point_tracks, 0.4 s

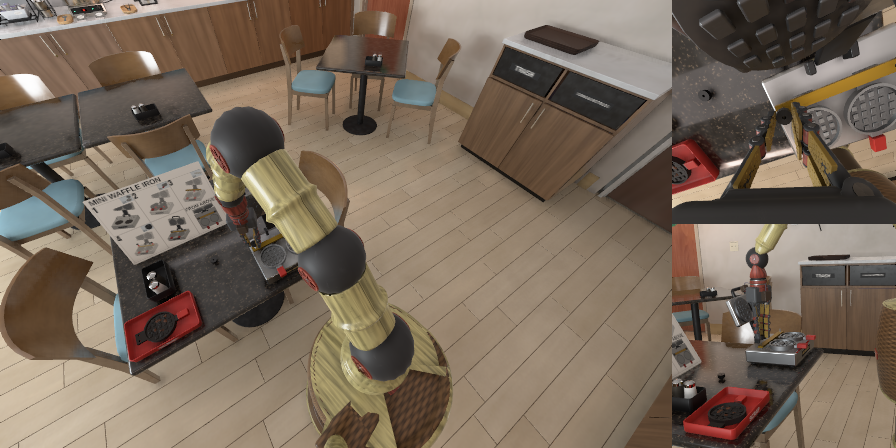R -327 70 992, -1 58 81, 97 -18 14, 24. Camera 1732, 0 -59 -81
0: (243.4, 223.1, 0.895)
1: (246.3, 241.8, 0.989)
2: (257.8, 239.7, 0.995)

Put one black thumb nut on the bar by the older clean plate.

0: (243.4, 223.5, 0.896)
1: (247.5, 242.0, 0.991)
2: (256.6, 240.3, 0.996)
